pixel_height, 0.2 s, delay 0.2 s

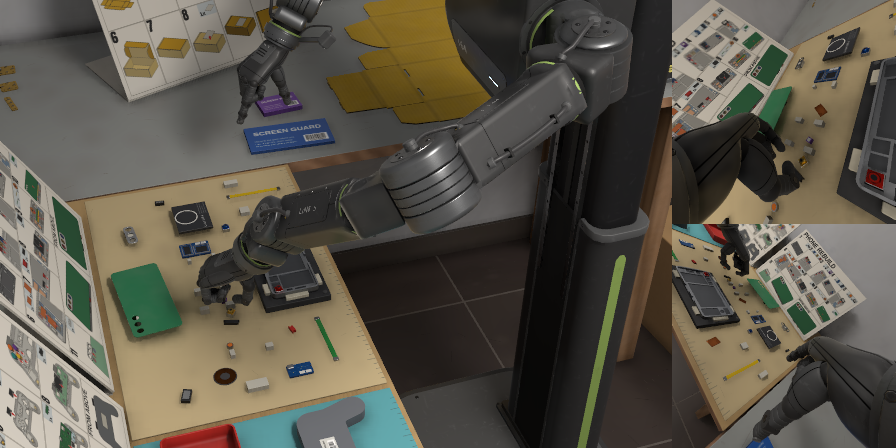R -125 951 1553, 0 100 0, -77 0 -64, 61, tips 13 -11 103, 13 89 104, 5 37 62, -9 34 56, -18 32 50. L -163 1051 1169, 0 100 0, 96 0 -28, 7, tips 15 -26 90, 15 -54 91, 5 -36 62, -8 -34 56, -18 -33 50. Base. Camera 1084, 0 61 79, 100 0 0

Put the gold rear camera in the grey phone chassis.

R263108133500500500499t500500500i500500500m500500501r500500501l500500500 L228305021500497500499t500500500i500501500m500500500r500500500l500500500 B500500500
